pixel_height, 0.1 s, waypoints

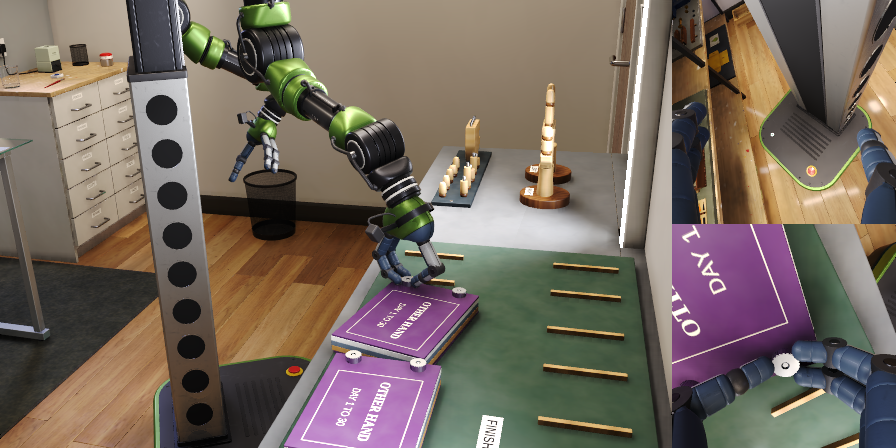R 97 564 1141, 0 100 1, -70 -1 71, 14, tips 0 -16 129, 12 15 131, -12 14 131. L -234 577 1835, -21 70 -68, -73 35 59, 126, tips 0 75 145, 12 -74 147, -12 -74 147. Base. Camera 612, -1 37 93, 100 4 0

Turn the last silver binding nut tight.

R408283050499502499486t500505498i500497498m500496498 L251170035500500500500 B500500500
